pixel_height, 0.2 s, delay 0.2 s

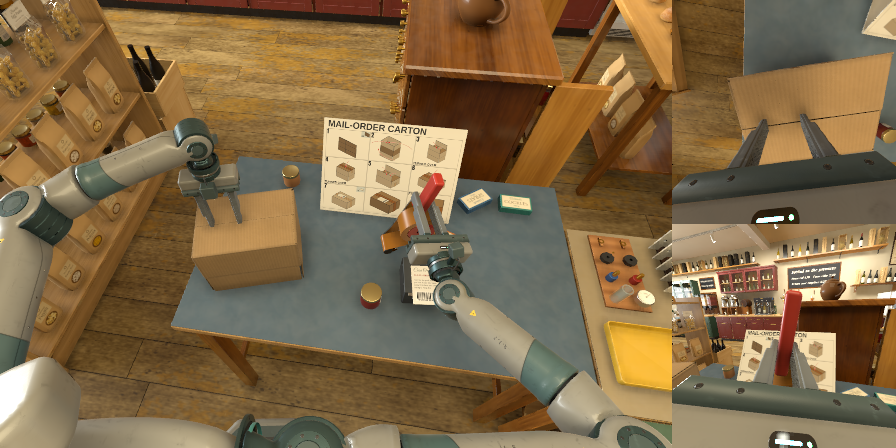R 191 716 562, -12 0 99, 98 18 12, 22. L -303 812 575, 1 100 -8, 99 0 14, 60. Base. Camera 1029, -1 82 57, 100 2 0

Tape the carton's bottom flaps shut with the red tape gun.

R372181332500499500478 L225219214500500500501 B500500500
